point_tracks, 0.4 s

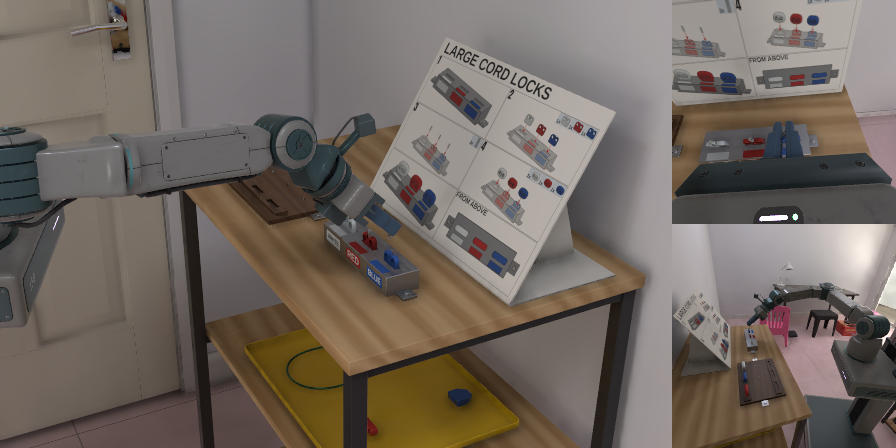R 75 0 1385, 65 48 60, 45 39 -80, 5. Camera 1559, -1 -90 -44
0: (333.4, 181.2, 1.313)
1: (383.4, 219.9, 1.395)
2: (391.9, 226.6, 1.375)

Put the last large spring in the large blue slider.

0: (336.2, 190.6, 1.313)
1: (386.8, 229.4, 1.393)
2: (393.8, 234.9, 1.377)
